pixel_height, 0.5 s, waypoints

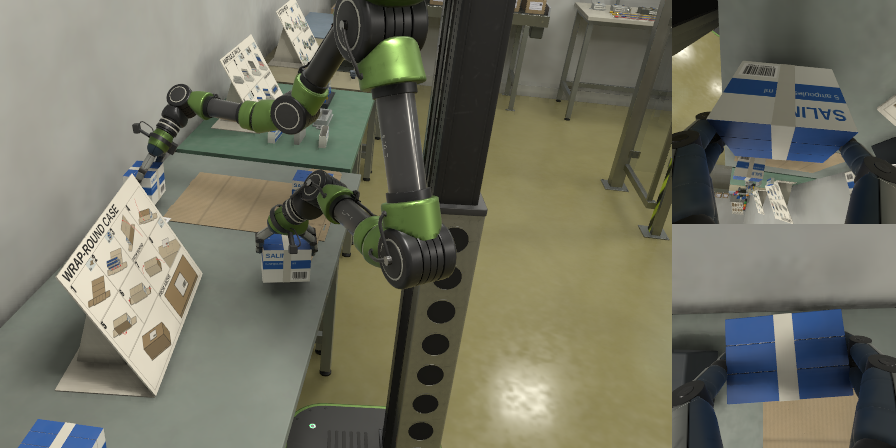R -490 795 1653, -46 89 4, 9 0 100, 105, tips 0 -59 146, 12 63 147, -12 63 147. L -71 797 1302, -6 88 46, -99 0 -14, 105, tips 0 60 146, 12 -63 147, -12 -62 147. Base. Camera 908, 3 49 87, 100 -6 0

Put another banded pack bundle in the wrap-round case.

R183147116500537498485t500536499i500466500m500470501 L298206117499520500485t500466500i500533501m500532501 B500500500
